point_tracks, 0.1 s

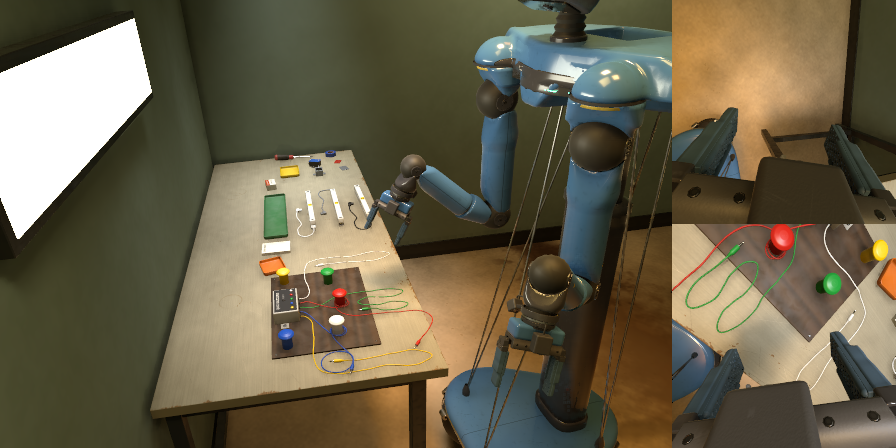R 144 26 1580, -36 85 37, -85 -47 25, 94. L 367 313 1009, -18 97 14, -98 -18 -3, 94. Base. Camera 1706, -7 -89 -46
0: (397.8, 197.3, 1.535)
1: (398.2, 240.2, 1.566)
2: (365.9, 222.7, 1.594)
10: (536.0, 324.4, 0.993)
11: (493.3, 377.3, 1.007)
12: (549.8, 387.2, 1.011)
base: (0.000, 0.000, 0.000)

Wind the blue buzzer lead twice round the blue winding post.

0: (397.7, 197.3, 1.535)
1: (398.1, 240.2, 1.566)
2: (365.8, 222.7, 1.594)
10: (535.8, 324.4, 0.993)
11: (493.3, 377.3, 1.007)
12: (549.7, 387.2, 1.011)
base: (0.034, 0.000, 0.000)
